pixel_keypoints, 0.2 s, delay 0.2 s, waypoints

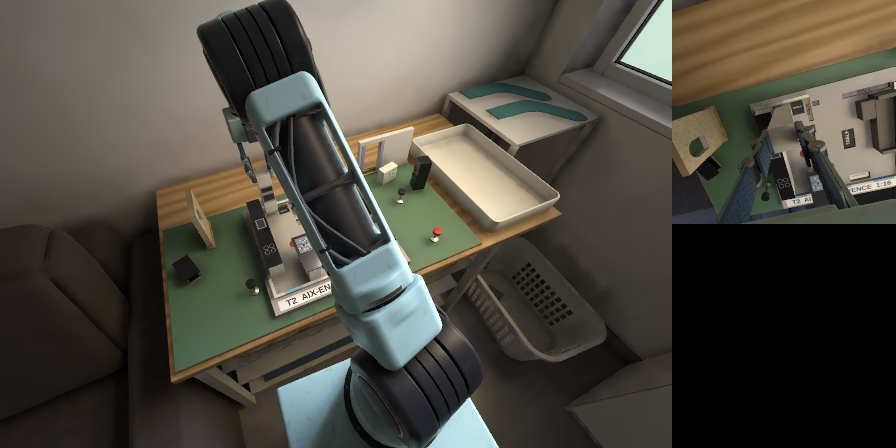R -203 -141 792, 0 63 78, 91 -32 26, 36. Base. Camera 729, 0 -63 -78

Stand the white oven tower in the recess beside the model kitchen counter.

R416368507422426512429423500 B500500500
